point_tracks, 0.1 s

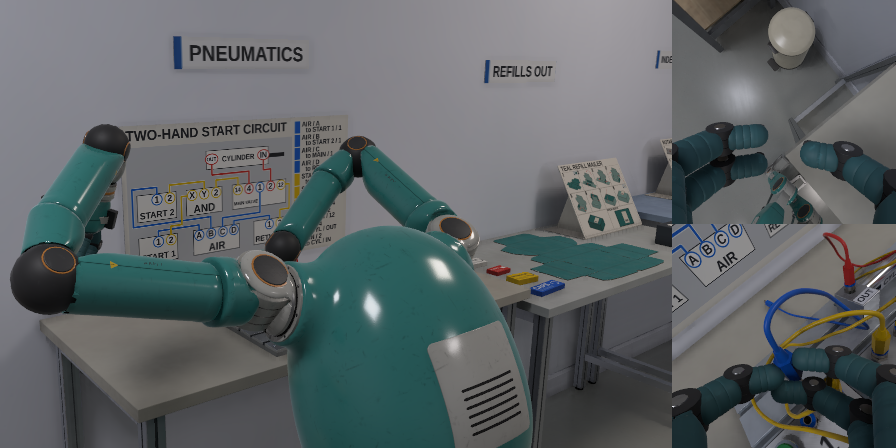R -169 117 1707, -25 29 92, 93 33 15, 0, tips 0 -9 130, 12 13 132, -12 -2 129. L -444 89 1240, -30 92 24, 6 -23 97, 22, tips 0 20 129, 12 -19 131, -12 -19 131. Base. Camera 1489, 2 -97 -24
0: (272.1, 260.7, 1.596)
1: (259.3, 271.5, 1.705)
2: (267.3, 274.2, 1.708)
3: (0.000, -0.009, 0.130)
4: (0.012, 0.013, 0.132)
5: (-0.012, -0.002, 0.129)
10: (90.6, 210.1, 1.211)
11: (80.3, 271.7, 1.260)
12: (70.3, 279.0, 1.219)
13: (0.000, 0.020, 0.129)
14: (0.012, -0.019, 0.131)
15: (-0.012, -0.019, 0.131)
base: (0.000, 0.000, 0.000)

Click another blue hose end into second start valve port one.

0: (273.2, 261.8, 1.591)
1: (259.7, 271.7, 1.700)
2: (267.8, 274.4, 1.703)
3: (0.000, 0.005, 0.119)
4: (0.012, -0.004, 0.124)
5: (-0.012, -0.008, 0.124)
10: (90.7, 210.0, 1.211)
11: (80.3, 271.6, 1.260)
12: (70.4, 278.9, 1.220)
13: (0.000, 0.020, 0.130)
